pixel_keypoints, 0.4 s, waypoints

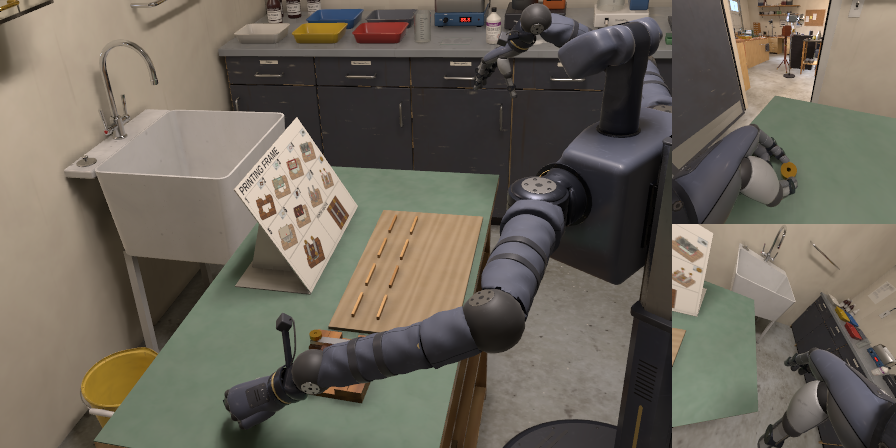R 420 -354 1907, 8 87 49, -65 -33 68, 96, tips 15 -12 123, 21 106 124, 4 106 125, -13 107 122, -28 104 102. L -170 336 1350, -16 42 89, 94 -22 27, 10, tips 15 -28 124, 16 -62 125, 7 -45 63, -10 -42 56, -22 -41 51. Base. Camera 966, -8 -86 -50

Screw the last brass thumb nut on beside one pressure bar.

R658232500 L414752500414766501404770503t501489497i502511497m500500500r500500500l500500500 B500500500
